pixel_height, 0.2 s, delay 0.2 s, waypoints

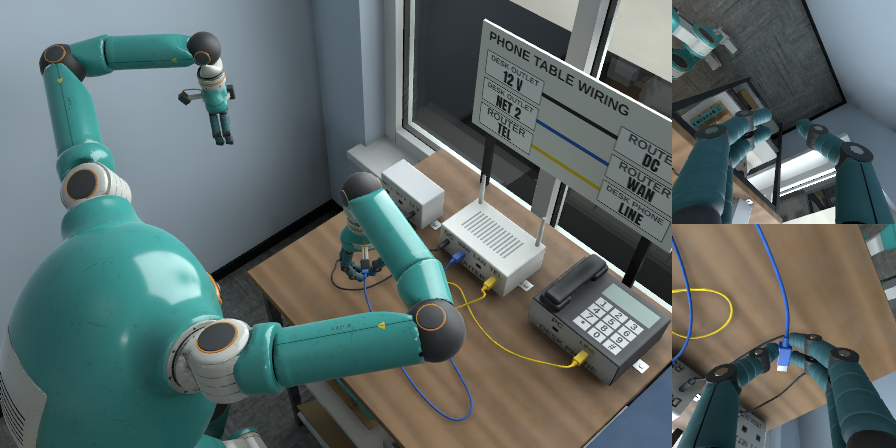R -12 1088 813, 0 100 1, -100 0 -6, 7, tips 0 -12 145, 12 12 147, -12 12 147. L -332 1041 1201, 1 100 -1, -7 1 100, 28, tips 0 23 146, 12 -22 147, -12 -22 146. Base. Camera 1175, -5 76 65, 100 7 0

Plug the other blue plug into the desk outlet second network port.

R363233097499552501493t500523488i500481491m500481491 L225132134t500501500i500499500m500500500 B500499500
